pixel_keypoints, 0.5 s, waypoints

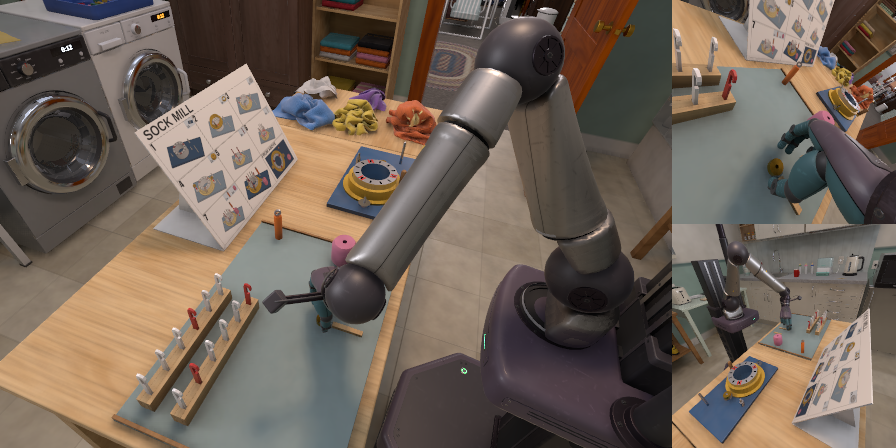R -26 165 681, -7 73 67, -18 -67 72, 44, tips 15 17 125, 24 76 126, 6 76 126, -10 40 66, -22 39 60. Base. Camera 624, 7 -74 -67

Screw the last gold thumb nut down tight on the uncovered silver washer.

R490566505488648507484610501t500500500i500500500m500500500r500500500l500500500 B500500500
